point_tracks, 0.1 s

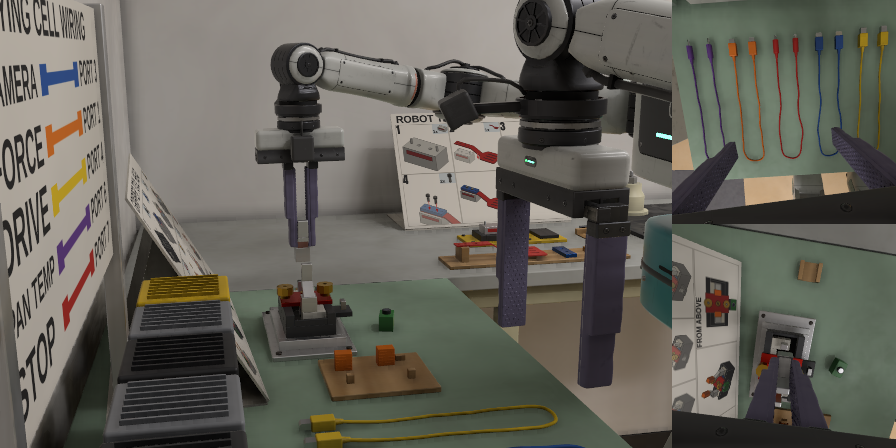R -52 21 1198, 2 98 21, 98 -5 16, 15. L 180 97 663, 1 98 22, -24 -21 95, 128. Base. Camera 420, -2 -98 -21
0: (298.7, 158.3, 1.173)
1: (289.5, 237.4, 1.195)
2: (312.5, 236.1, 1.201)
10: (555.2, 197.7, 0.637)
11: (508.7, 310.3, 0.733)
12: (597.7, 371.6, 0.593)
base: (0.000, 0.000, 0.000)

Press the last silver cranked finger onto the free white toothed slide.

0: (297.7, 173.5, 1.185)
1: (291.1, 251.3, 1.208)
2: (308.8, 250.3, 1.213)
10: (555.0, 197.3, 0.637)
11: (508.5, 310.0, 0.733)
12: (597.6, 371.3, 0.593)
